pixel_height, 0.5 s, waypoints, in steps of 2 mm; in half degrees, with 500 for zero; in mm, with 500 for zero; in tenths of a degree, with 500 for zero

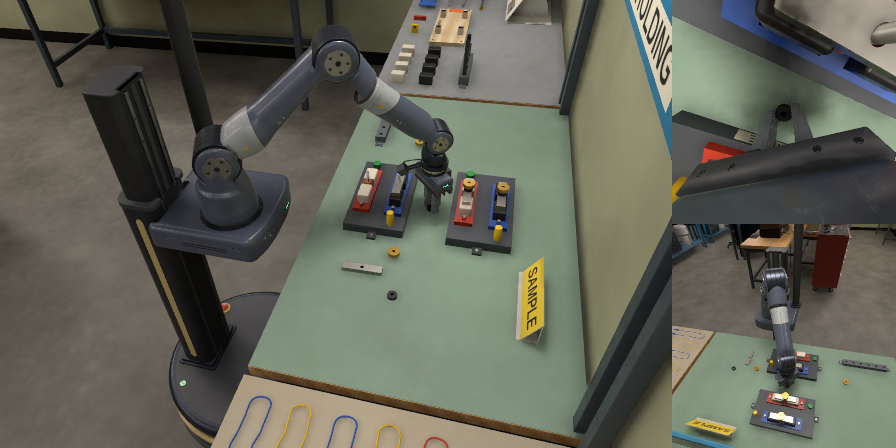R 205 962 1110, 1 100 0, -42 0 91, 23. Base. Camera 1816, -4 67 74, 100 6 0

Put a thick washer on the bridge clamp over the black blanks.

R427191449500515500491 B500500500
